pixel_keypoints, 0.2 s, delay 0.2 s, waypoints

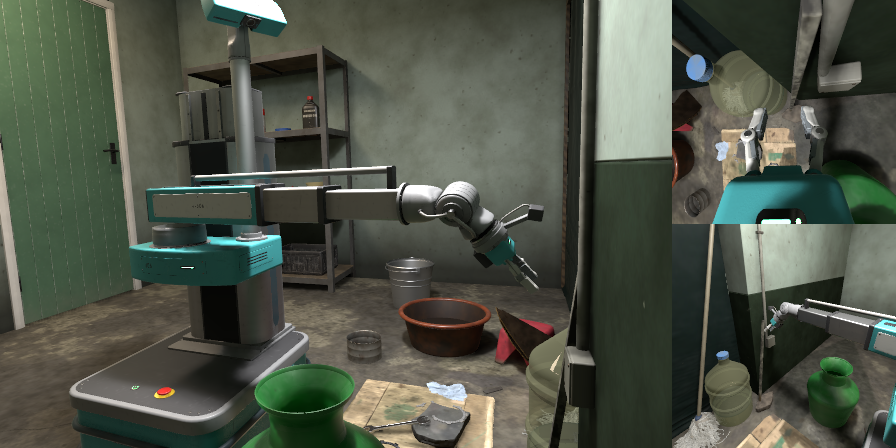R 358 105 792, 69 72 0, -36 35 -87, 38. Camera 801, -4 -99 -12

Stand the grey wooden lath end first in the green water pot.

R647552508692609507693633508
